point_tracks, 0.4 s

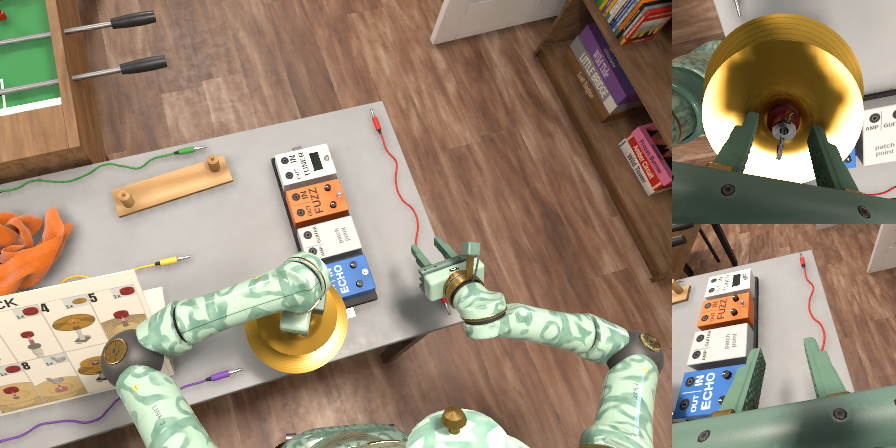R 181 47 1094, -33 -51 79, 93 -30 20, 40. L -71 165 1028, -8 37 93, 14 -92 38, 50. Base. Camera 1204, 8 -37 -93
0: (457.1, 282.8, 0.999)
1: (412.8, 251.3, 1.088)
2: (439.9, 242.1, 1.100)
10: (298.3, 295.5, 0.916)
11: (299.9, 293.3, 1.041)
12: (293.7, 329.9, 1.014)
base: (0.000, 0.000, 0.000)

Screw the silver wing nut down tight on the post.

0: (457.0, 282.8, 0.999)
1: (412.7, 251.3, 1.088)
2: (439.9, 242.1, 1.100)
10: (298.0, 291.0, 0.910)
11: (299.7, 289.1, 1.034)
12: (293.7, 325.9, 1.008)
